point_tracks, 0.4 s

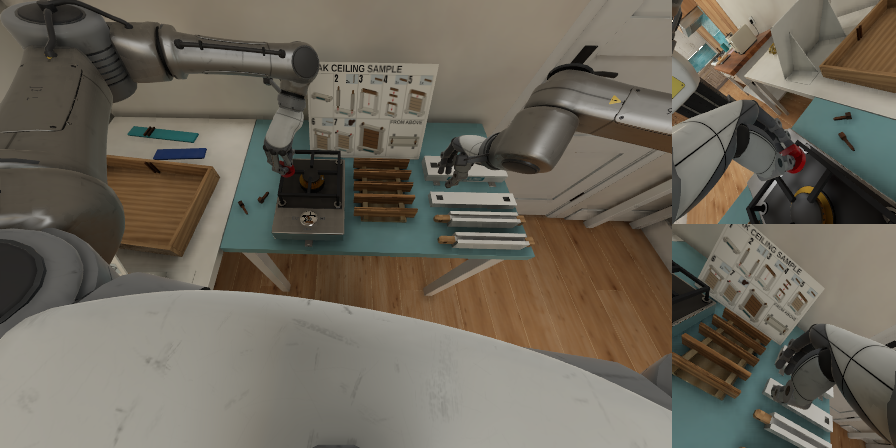R 281 -121 571, 0 47 88, 4 -88 47, 26, tips 15 29 134, 26 72 136, 7 72 135, -11 43 71. L -143 -167 628, 1 46 89, 42 -81 42, 8, tips 17 -38 134, 26 -63 136, 6 -63 134, -11 -47 60. Base. Head 10 62. Camera 662, 0 -47 -88
0: (472.0, 137.0, 0.465)
1: (448.3, 182.5, 0.560)
2: (444.7, 168.0, 0.582)
3: (0.015, 0.029, 0.134)
4: (0.026, 0.072, 0.136)
5: (0.007, 0.072, 0.135)
6: (-0.011, 0.043, 0.071)
10: (272.7, 126.7, 0.521)
11: (286.2, 159.5, 0.634)
12: (281.0, 166.6, 0.622)
13: (0.017, -0.038, 0.134)
14: (0.026, -0.063, 0.136)
15: (0.006, -0.063, 0.134)
16: (-0.011, -0.047, 0.060)
base: (0.000, 0.000, 0.000)
head: (0.176, 1.082)

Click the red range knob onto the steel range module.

0: (472.4, 136.5, 0.464)
1: (448.5, 182.1, 0.559)
2: (445.0, 167.7, 0.581)
4: (0.027, 0.072, 0.136)
5: (0.007, 0.073, 0.135)
10: (284.1, 144.0, 0.508)
11: (296.1, 176.7, 0.617)
12: (289.7, 179.9, 0.612)
13: (0.018, -0.063, 0.123)
14: (0.023, -0.049, 0.130)
15: (0.006, -0.052, 0.129)
head: (0.178, 1.081)
